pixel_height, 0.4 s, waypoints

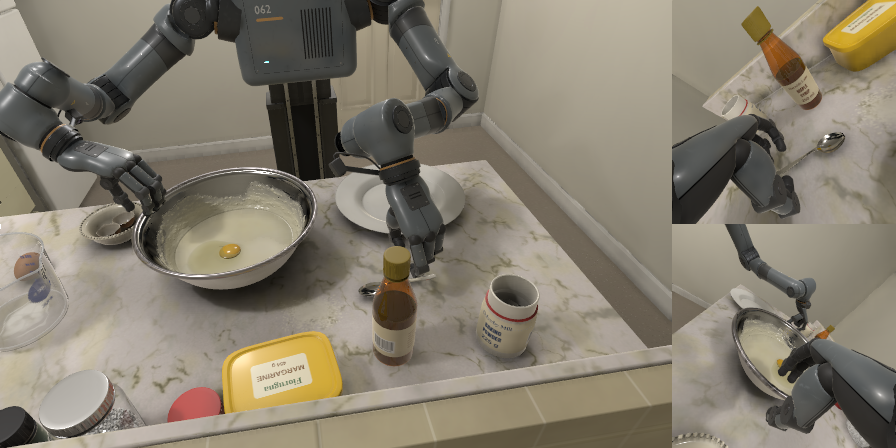R -371 407 615, 21 98 -4, 96 -21 -19, 46, tips 17 15 124, 26 78 125, 6 78 125, -15 79 121. L 95 478 512, 2 100 6, -43 -5 90, 21, tips 17 -21 107, 26 -72 109, 6 -44 75, -13 -40 67. Camera 519, -3 61 79, 100 6 0

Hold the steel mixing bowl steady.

R140201113500500500501t500500500i500500500m500500500r500500500 L422264031485496498494t500496500i500505500m500501500r500500500
